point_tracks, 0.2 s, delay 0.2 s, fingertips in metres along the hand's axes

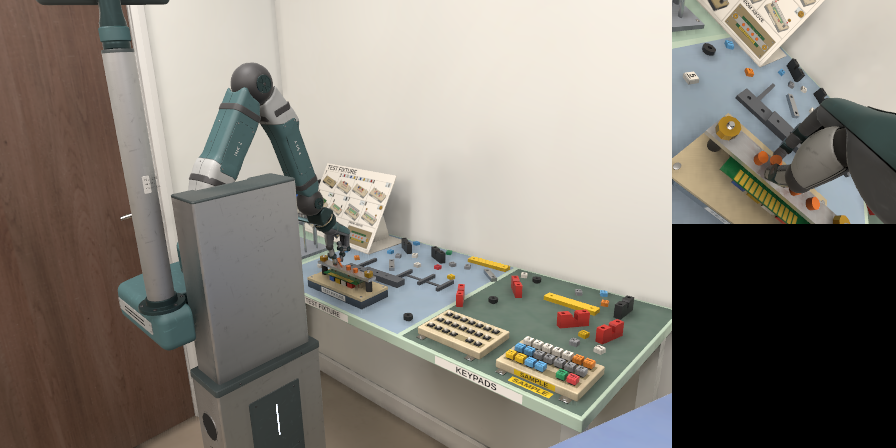R 8 105 1546, 4 95 31, 71 -25 66, 3, tips 15 33 125, 16 58 126, 6 44 66. Base. Camera 1518, -6 -95 -30
0: (336.0, 219.9, 1.509)
1: (335.0, 258.6, 1.538)
2: (340.3, 256.5, 1.553)
3 thumb: (0.015, 0.033, 0.125)
4 index: (0.016, 0.058, 0.126)
5 middle: (0.006, 0.044, 0.066)
base: (0.000, 0.000, 0.000)

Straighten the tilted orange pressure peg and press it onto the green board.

0: (336.9, 219.3, 1.506)
1: (336.2, 258.0, 1.536)
2: (340.9, 256.1, 1.549)
3 thumb: (0.016, 0.040, 0.123)
4 index: (0.017, 0.052, 0.124)
